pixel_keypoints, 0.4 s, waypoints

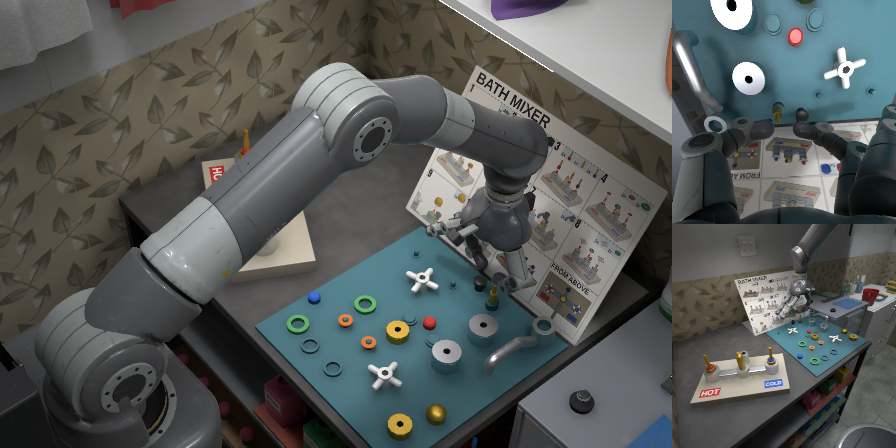R 254 83 1702, -1 71 70, -52 -60 60, 22, tips 0 -24 158, 30 124 157, 0 21 160, -30 125 157. Base. Camera 1343, 0 -71 -71

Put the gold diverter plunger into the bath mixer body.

R667503501666591502651567502t500499500i500500500m500500500r500500500 B500500500
